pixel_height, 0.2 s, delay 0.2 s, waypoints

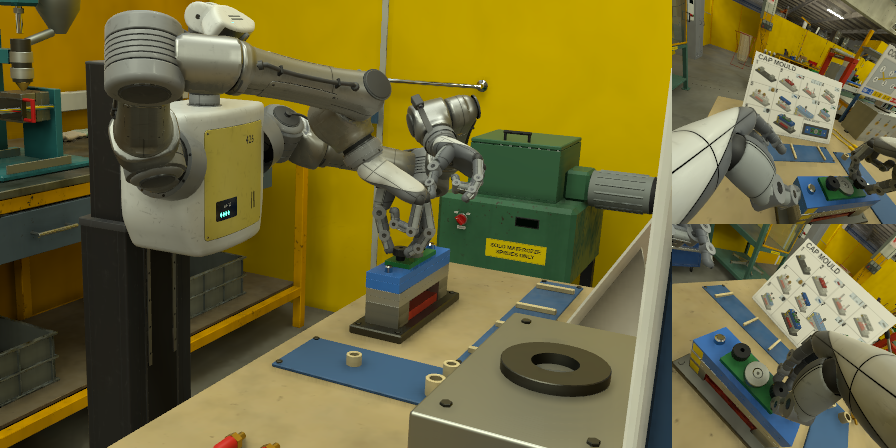R 115 354 1279, -1 100 1, 96 1 -27, 17, tips 16 33 134, 27 66 136, 6 66 134, -11 43 67. L 215 304 1465, -35 58 -74, -91 0 42, 30, tips 13 -18 134, 16 -83 135, 7 -47 80, -11 -43 71. Base. Camera 484, 1 24 97, 100 -3 0

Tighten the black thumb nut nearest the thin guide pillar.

R401245130499602500486t503531488i496482493m500489495r500500497 L449192180500500500501t500501500m500499500r500500500 B500500500
